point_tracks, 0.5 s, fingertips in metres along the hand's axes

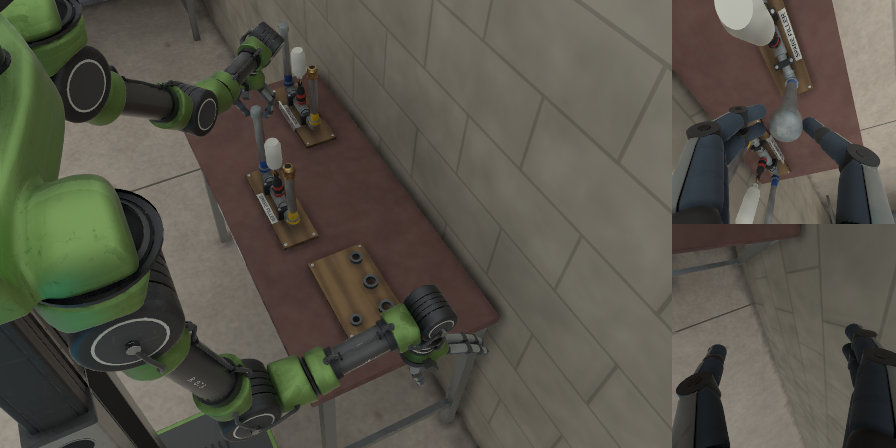R 231 283 1212, 55 41 72, 79 -54 -29, 126, tips 0 -75 146, 12 74 147, -12 74 147. L -223 -319 1681, 11 63 77, -99 1 13, 39, tips 0 29 146, 12 -27 146, -12 -28 146. Base. Camera 2129, -1 -63 -78
0: (422.0, 346.8, 1.125)
1: (418.6, 378.9, 1.233)
2: (479.1, 344.7, 1.190)
3 thumb: (0.000, -0.075, 0.146)
4 index: (0.012, 0.074, 0.147)
5 middle: (-0.012, 0.074, 0.147)
10: (246.5, 75.4, 1.589)
11: (245.7, 110.5, 1.685)
12: (266.1, 109.7, 1.677)
13 thumb: (0.000, 0.029, 0.146)
14 index: (0.012, -0.027, 0.146)
15 middle: (-0.012, -0.028, 0.146)
base: (0.000, 0.000, 0.000)

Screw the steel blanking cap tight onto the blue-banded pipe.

10: (248.8, 77.2, 1.582)
11: (251.5, 117.2, 1.666)
12: (260.1, 102.6, 1.697)
13 thumb: (0.000, 0.030, 0.145)
14 index: (0.012, -0.028, 0.146)
